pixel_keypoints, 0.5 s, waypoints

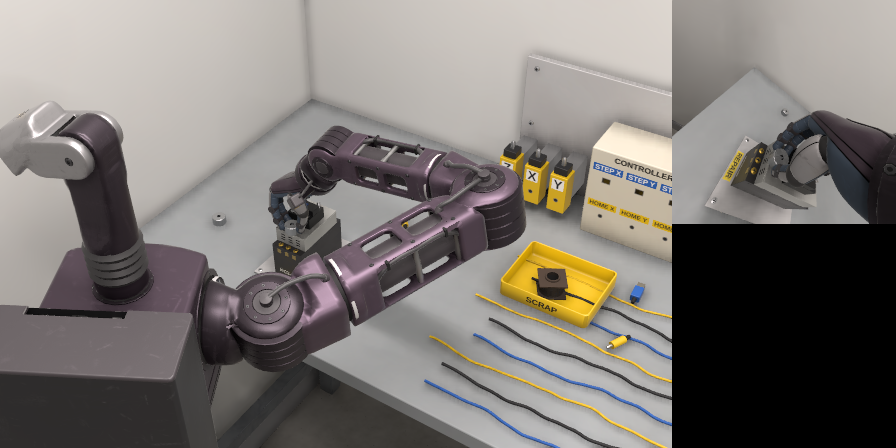R -71 1 1485, 4 78 63, -71 -42 56, 16, tips 8 25 104, 22 51 105, 5 55 106, -9 35 47, -18 35 43. Base. Camera 1042, -4 -77 -63

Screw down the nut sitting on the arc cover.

R441371489462478483432452496t503485500i499516500m500520499r500499503l500499503
